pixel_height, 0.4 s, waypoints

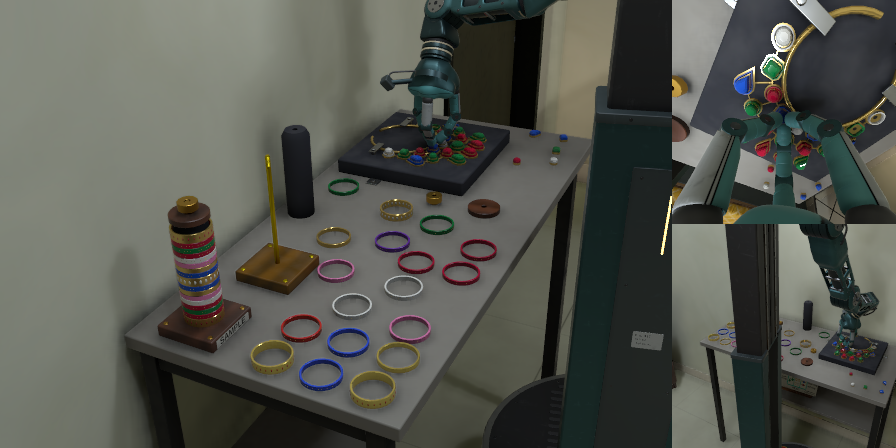R 162 677 1530, 0 100 1, 39 -1 92, 5, tips 0 -11 152, 9 5 153, -9 5 153. Base. Camera 739, -2 49 87, 100 5 0

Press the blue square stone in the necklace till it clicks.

R434143048500500500495t500507499i494496498m506496498 B500500500
